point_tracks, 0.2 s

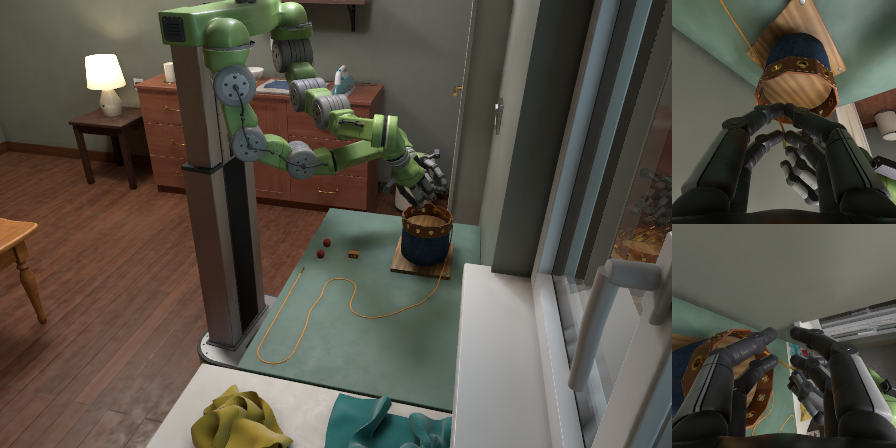R 290 -98 1434, 43 64 -64, -19 -63 -75, 13, tips 18 -15 146, 18 15 147, -18 15 146, -18 -15 147. L 235 -64 1388, 47 64 61, -53 -35 77, 0, tips 18 5 147, 18 -5 148, -18 -7 147, -18 8 147. Base. Camera 1638, 0 -87 -49
0: (414.5, 164.8, 1.511)
1: (437.3, 192.5, 1.447)
2: (436.8, 184.5, 1.421)
3: (0.018, -0.015, 0.146)
4: (0.018, 0.015, 0.147)
5: (-0.018, 0.015, 0.146)
6: (-0.018, -0.015, 0.147)
10: (403.7, 168.9, 1.315)
11: (418.1, 198.7, 1.396)
12: (423.0, 200.9, 1.381)
13: (0.018, 0.005, 0.147)
14: (0.018, -0.005, 0.148)
15: (-0.018, -0.007, 0.147)
16: (-0.018, 0.008, 0.147)
base: (0.000, 0.000, 0.000)

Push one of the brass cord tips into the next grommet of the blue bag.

0: (406.7, 162.8, 1.554)
1: (433.9, 184.1, 1.485)
2: (433.5, 175.1, 1.463)
6: (-0.018, -0.016, 0.147)
10: (414.4, 154.3, 1.327)
11: (423.1, 188.8, 1.404)
12: (428.1, 190.9, 1.388)
13: (0.018, -0.006, 0.142)
14: (0.018, 0.011, 0.139)
15: (-0.018, 0.007, 0.140)
16: (-0.018, -0.006, 0.140)
